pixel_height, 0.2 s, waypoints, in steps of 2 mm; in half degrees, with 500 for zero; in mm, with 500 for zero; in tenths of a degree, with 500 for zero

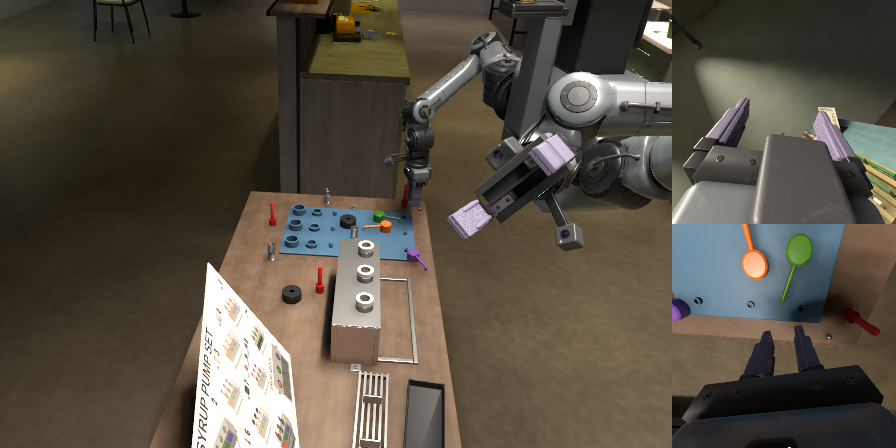R 271 869 1553, 0 100 0, -20 0 98, 30. L 168 258 476, -52 -22 -82, -58 80 16, 94. Base. Camera 1748, 2 53 85, 100 -3 0

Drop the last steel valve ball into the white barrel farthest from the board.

R417196433501501500500 L500193745500500499500 B500499500
